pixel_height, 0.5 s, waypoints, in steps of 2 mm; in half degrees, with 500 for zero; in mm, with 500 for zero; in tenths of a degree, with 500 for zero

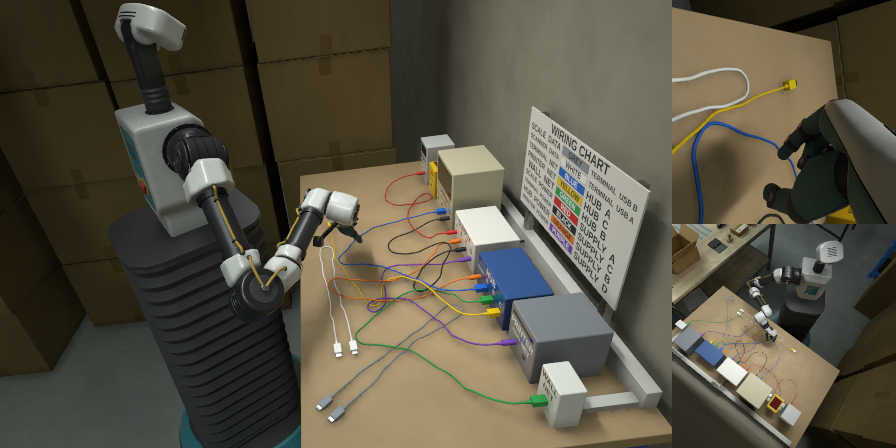R -25 748 1109, 43 86 28, -55 1 84, 15, tips 14 26 124, 15 68 126, 6 44 74, -10 40 66, -22 39 59. Base. Camera 1658, -6 53 84, 99 10 0

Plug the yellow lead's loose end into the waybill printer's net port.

R339234453516433488501t500500500i500500500m500500499r500500500l501501500 B500500500
